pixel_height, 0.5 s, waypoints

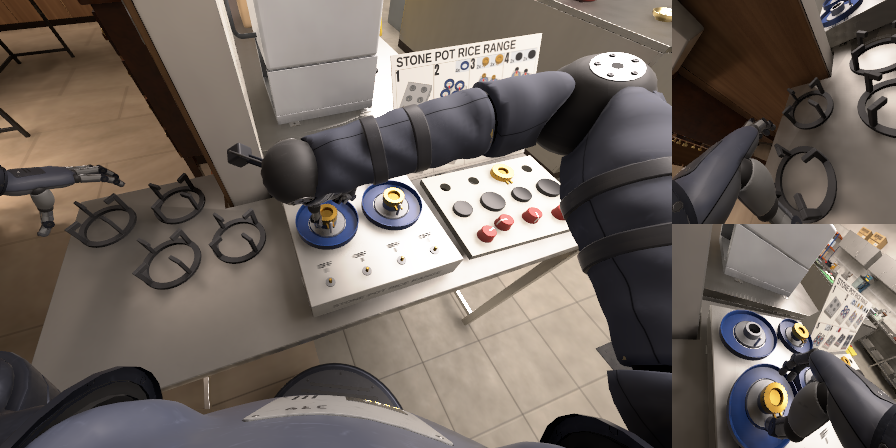R -17 403 327, 0 100 2, 42 -2 91, 61, tips 15 8 124, 25 84 126, 6 84 126, -10 42 59, -22 41 53. L -549 456 363, 1 100 0, -53 1 -85, 96, tips 15 35 107, 21 -129 108, 4 -129 109, -12 -130 106, -31 -124 84. Base. Camera 525, 0 82 58, 100 0 0

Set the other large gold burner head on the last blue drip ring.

R365187142499477500511t500495500i500506500m500507500r500499507l500500504 L088208070500501500500t500500500i500500500m500500500r500500500l500500500 B500500500
